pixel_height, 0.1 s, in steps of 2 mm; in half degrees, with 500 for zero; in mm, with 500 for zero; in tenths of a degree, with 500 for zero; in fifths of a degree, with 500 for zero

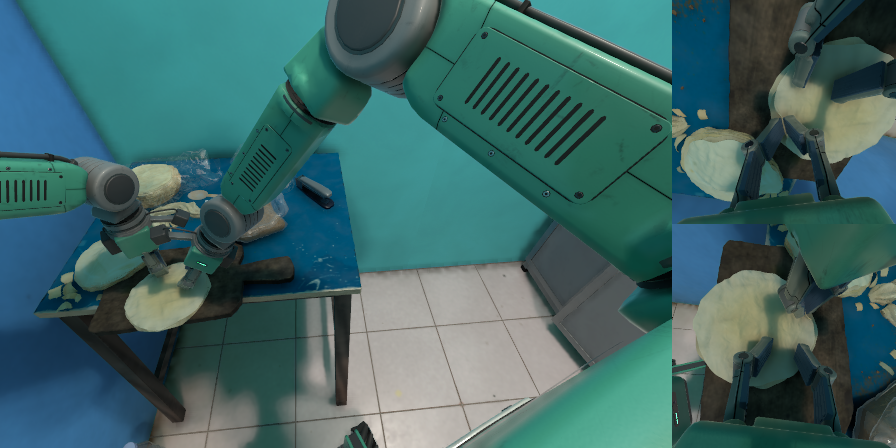R -293 505 346, -61 80 1, 1 0 100, 30. L -357 506 361, 0 100 -1, 56 -1 -83, 3. Base. Head -26 46. Camera 1240, 0 72 69, 100 0 0

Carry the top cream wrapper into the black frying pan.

R188275366500500500501 L159269366501500500497 B500500500
